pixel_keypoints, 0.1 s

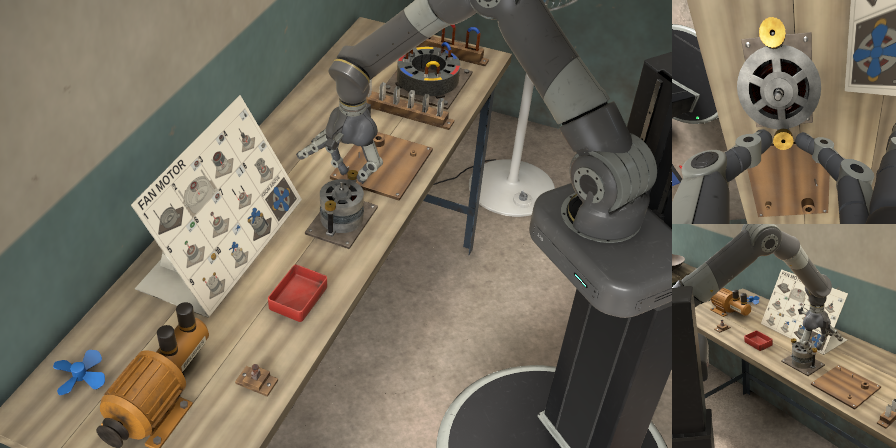R 38 -125 2092, 1 73 68, -83 -38 41, 28, tips 0 -27 176, 30 125 157, 0 25 178, -30 124 157. Base. Camera 1442, -1 -73 -68

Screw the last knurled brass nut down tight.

R516357500527420503504417496t500500500i500500500m500500500r500500500 B500500500
